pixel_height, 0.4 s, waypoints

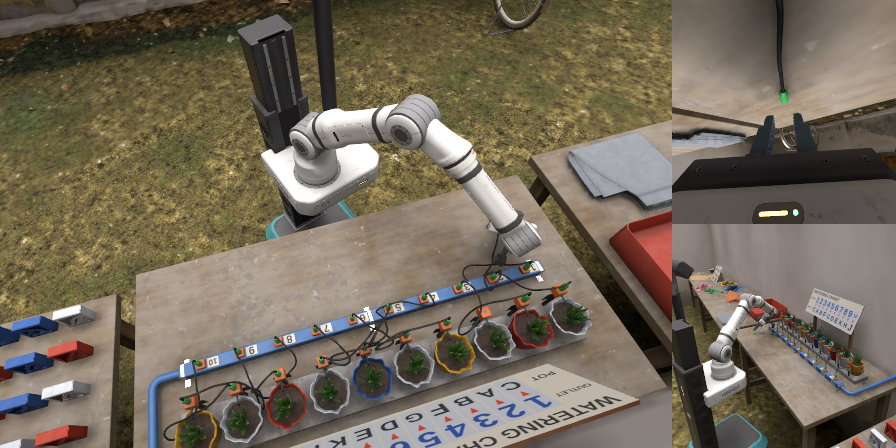R 453 919 563, 25 70 67, -94 0 35, 24. Base. Camera 969, -4 85 52, 100 5 0

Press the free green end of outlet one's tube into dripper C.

R503221041500500500500 B501500500
